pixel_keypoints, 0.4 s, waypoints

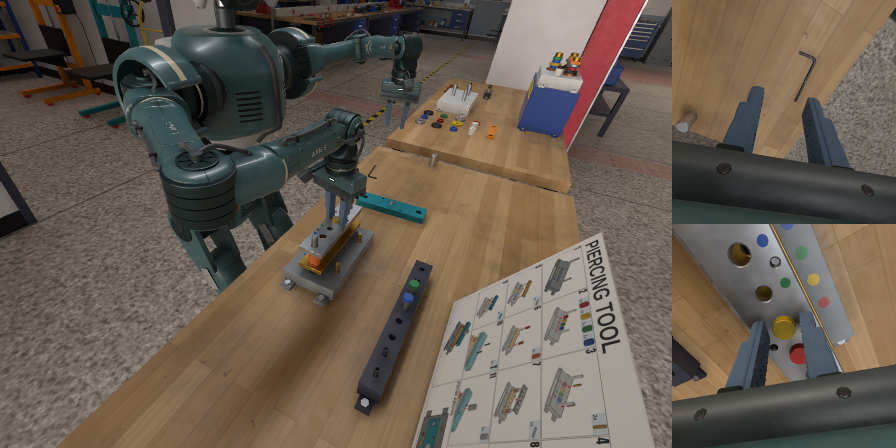R 1 -17 735, -6 78 62, -73 -46 51, 28. L 182 -310 998, -6 79 61, -97 -19 14, 35. Base. Camera 549, 6 -79 -61

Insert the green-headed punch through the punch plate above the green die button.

R518414466 B500500500
